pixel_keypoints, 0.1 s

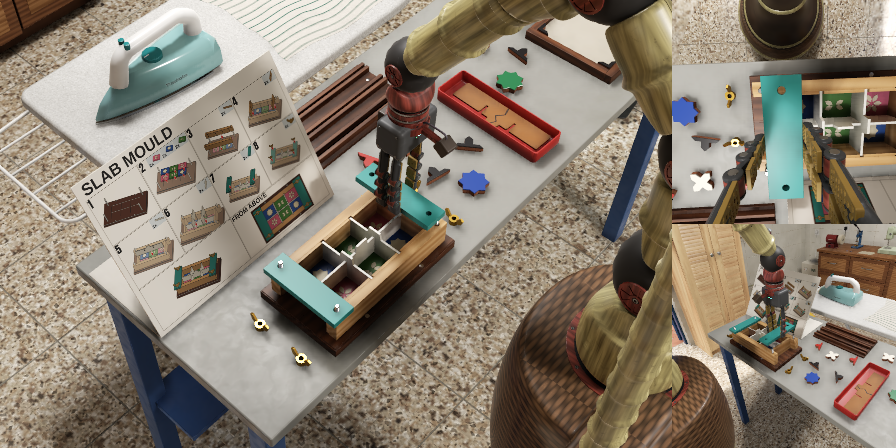R 107 -57 1618, -2 63 77, -68 56 -47, 45. Base. Camera 2207, 0 -62 -78

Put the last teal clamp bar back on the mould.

R577366512582426511561454514 B500500500
